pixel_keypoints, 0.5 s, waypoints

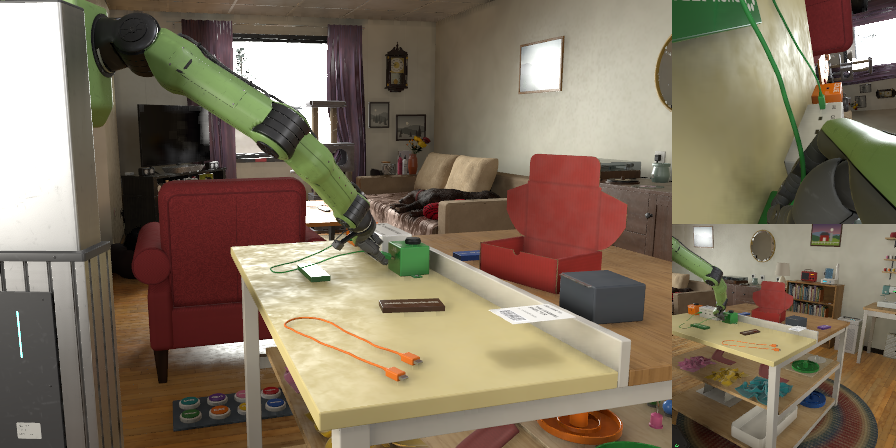R 120 92 1559, 66 67 34, -32 -16 93, 0, tips 17 41 123, 17 51 125, 7 45 63, -10 43 56. Base. Camera 387, -1 -99 -17

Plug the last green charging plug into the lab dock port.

R514514502547560503544558503t499510496i501489495m500500500r500500500 B500500500
